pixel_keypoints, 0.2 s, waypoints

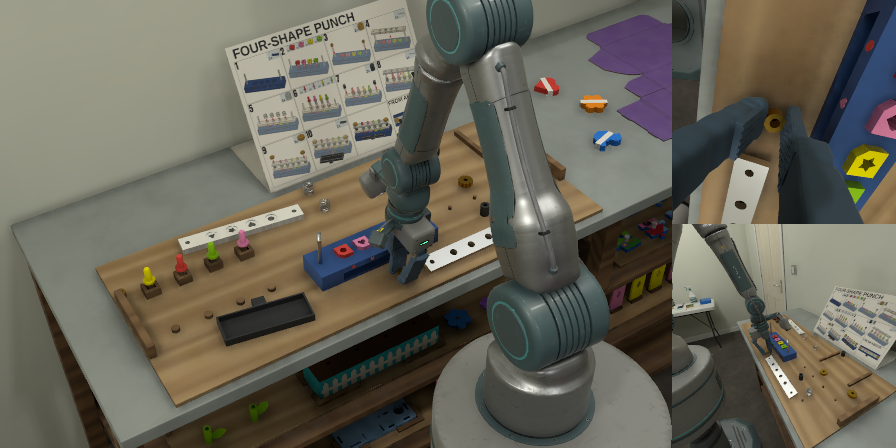R 114 80 1686, -3 69 72, -51 -63 59, 17. Base. Camera 1174, -4 -76 -65

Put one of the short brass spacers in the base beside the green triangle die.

R567479490565554493559543488 B500500500
